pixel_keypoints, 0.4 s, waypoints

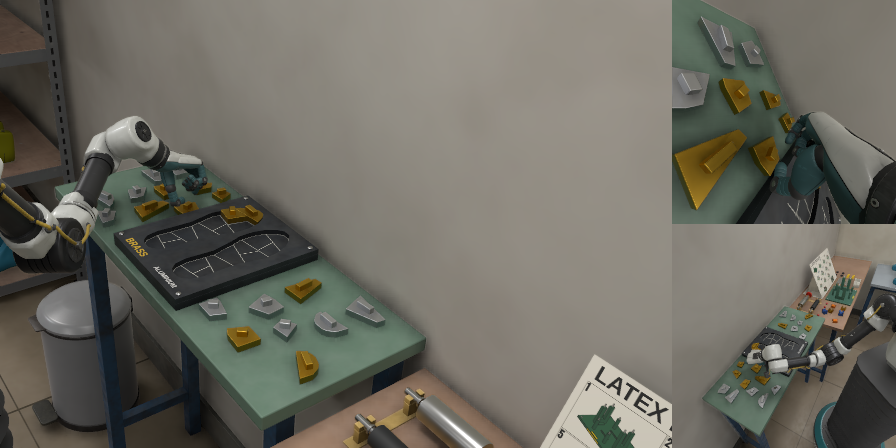R -325 -53 1631, 27 88 39, 47 -48 74, 18, tips 17 24 106, 17 71 108, 6 43 74, -10 40 66, -21 39 59. Base. Camera 829, 7 -86 -50

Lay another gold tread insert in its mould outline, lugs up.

R336391501350470501360459501t500499500i500500500m500500500r500500500l500500500 B500500500
